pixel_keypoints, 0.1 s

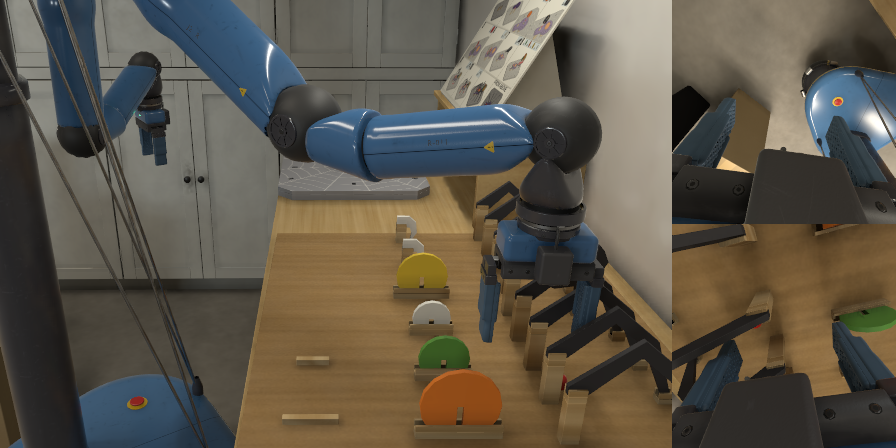R 222 118 732, -1 92 38, -100 -2 3, 94. L -468 -177 1670, -1 92 39, 54 33 -77, 94. Base. Camera 470, 1 -92 -38

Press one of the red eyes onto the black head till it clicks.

R709516503 L314327500
